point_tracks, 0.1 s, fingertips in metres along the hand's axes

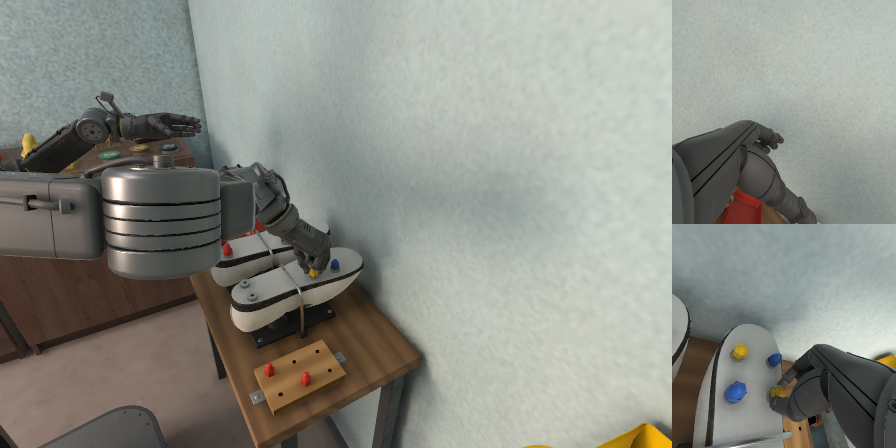R -45 88 718, -3 85 53, 100 4 -2, 4, tips 12 28 104, 13 52 105, 5 37 53, -8 36 47, -18 35 43. L -378 -240 912, 92 29 -24, -36 46 -81, 81, tips 13 10 103, 18 -89 104, 3 -89 105, -11 -90 102, -24 -88 86. Base. Camera 592, 3 -85 -53
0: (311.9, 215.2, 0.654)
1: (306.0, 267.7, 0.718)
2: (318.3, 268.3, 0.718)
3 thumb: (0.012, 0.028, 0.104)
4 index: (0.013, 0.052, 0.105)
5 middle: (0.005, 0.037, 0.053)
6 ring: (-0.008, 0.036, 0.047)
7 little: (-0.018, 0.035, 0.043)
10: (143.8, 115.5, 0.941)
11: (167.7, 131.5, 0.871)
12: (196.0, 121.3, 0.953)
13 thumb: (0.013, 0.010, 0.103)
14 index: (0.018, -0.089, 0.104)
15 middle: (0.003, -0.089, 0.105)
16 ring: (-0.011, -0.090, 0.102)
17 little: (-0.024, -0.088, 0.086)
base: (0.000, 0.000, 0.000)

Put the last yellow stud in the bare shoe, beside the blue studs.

0: (311.9, 215.5, 0.654)
1: (306.9, 268.1, 0.718)
2: (317.2, 268.5, 0.717)
3 thumb: (0.012, 0.029, 0.104)
6 ring: (-0.008, 0.035, 0.048)
10: (143.8, 115.5, 0.941)
11: (167.7, 131.6, 0.871)
12: (196.0, 121.3, 0.953)
